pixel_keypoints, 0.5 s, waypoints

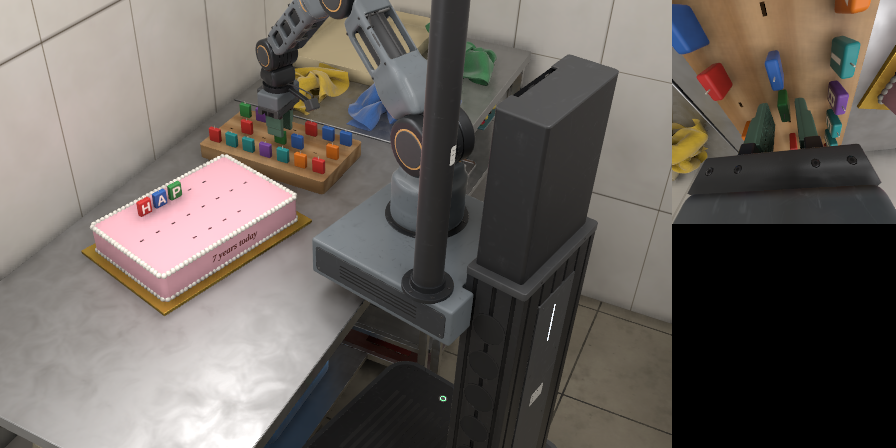R -129 -224 1940, 0 79 61, -48 53 -70, 28. Base. Camera 1082, 0 -79 -61

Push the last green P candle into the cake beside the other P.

R441297507446363502442369512 B500500500
